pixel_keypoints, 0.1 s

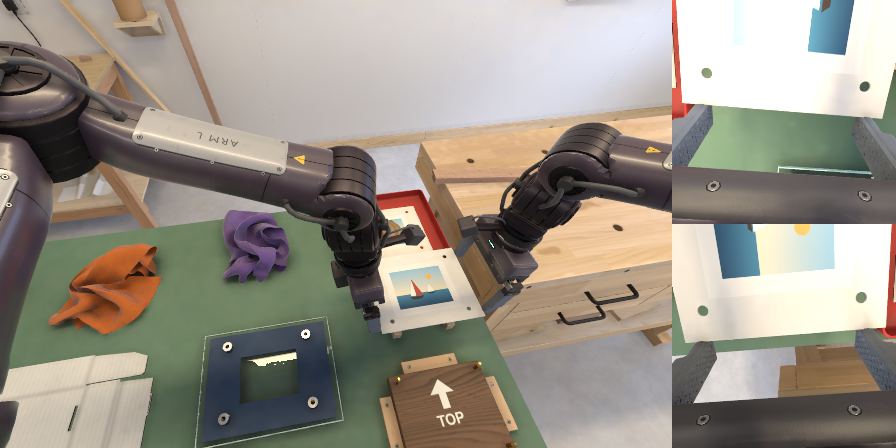R 259 102 596, -16 66 74, -17 -75 63, 110. L 55 129 574, 16 61 78, 17 76 -63, 110. Base. Head 2 50. Camera 602, 0 -64 -77

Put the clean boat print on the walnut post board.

R670520499649626499620537499 L524552497540655498523558498 B500500500
